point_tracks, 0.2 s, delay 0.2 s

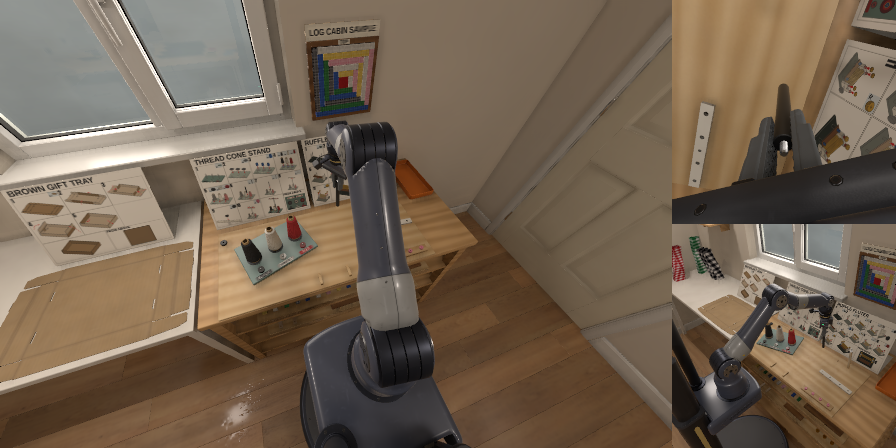R 7 -153 892, 0 62 78, -76 -51 40, 15. Base. Camera 1533, 0 -63 -78
0: (336.8, 159.3, 0.798)
1: (340.1, 186.7, 0.885)
2: (333.4, 182.8, 0.899)
base: (0.000, 0.000, 0.000)

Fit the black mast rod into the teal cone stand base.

0: (307.1, 157.7, 0.740)
1: (313.5, 185.9, 0.832)
2: (306.8, 184.1, 0.838)
